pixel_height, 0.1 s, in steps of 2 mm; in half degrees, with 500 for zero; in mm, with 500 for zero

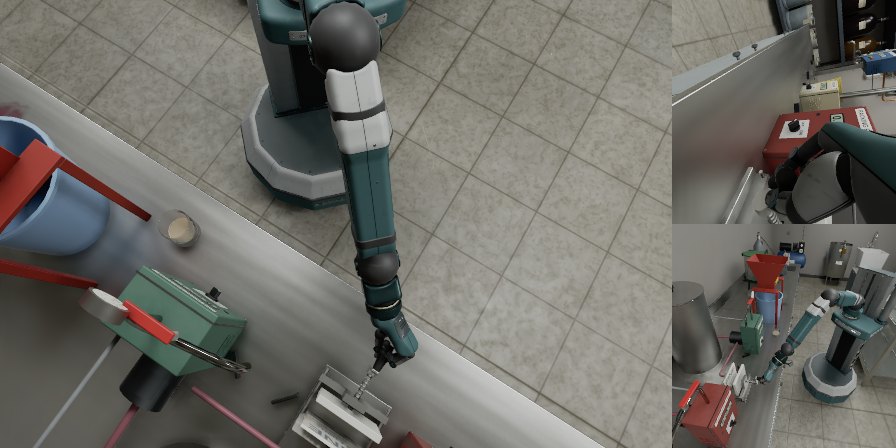R 93 900 -38, -35 81 -47, 75 -6 -66, 0, tips 16 39 123, 21 55 125, 8 37 69. Camera 1637, 0 97 26, 100 0 0

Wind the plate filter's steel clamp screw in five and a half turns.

R380356367500500500500t500505498i500500499m500500502
